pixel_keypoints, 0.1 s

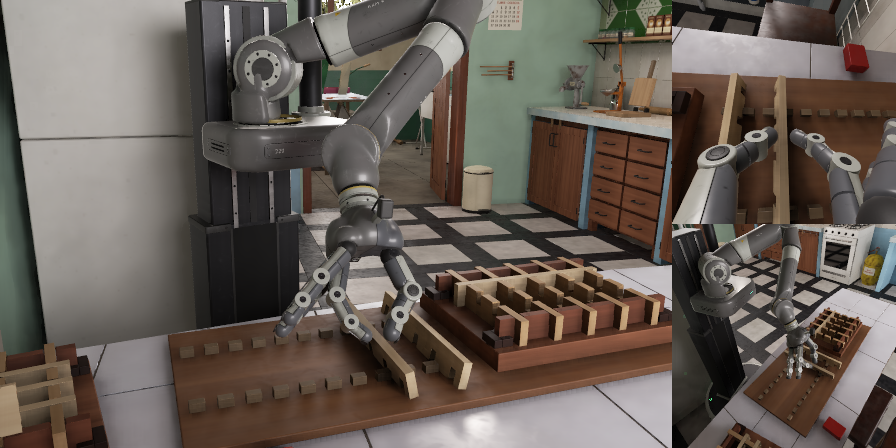R 56 141 844, 11 91 -40, -97 0 -26, 16, tips 0 -21 176, 30 124 157, 0 18 178, -30 125 157. Base. Camera 415, 0 -97 -26

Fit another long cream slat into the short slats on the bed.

R530536502555655503528658502t500501500i500499501m500500500r500500500 B500500500
